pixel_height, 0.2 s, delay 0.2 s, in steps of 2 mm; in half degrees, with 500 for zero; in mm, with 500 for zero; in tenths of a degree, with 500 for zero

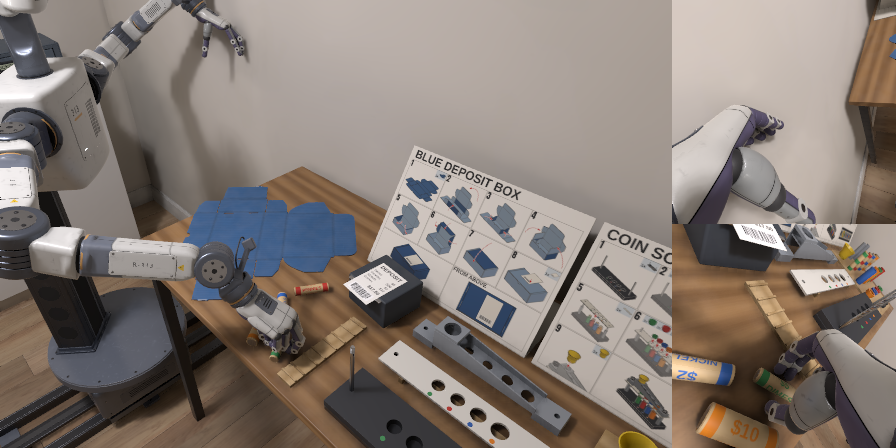R -115 758 649, 0 100 0, 96 0 -27, 32, tips 15 22 124, 23 68 125, 6 68 125, -10 41 63, -21 39 57. L -372 460 1604, 5 99 -12, -100 6 3, 96, tips 15 12 123, 21 -106 124, 4 -106 125, -12 -106 121, -22 -98 105. Base. Camera 1553, 0 58 81, 100 0 0

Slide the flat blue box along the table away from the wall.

R274315419500484498495t500505500i501499500m500499500r500499503l500500501 L226049547499493499500t500500500i500500500m500500500r485488494l480476481 B500500500
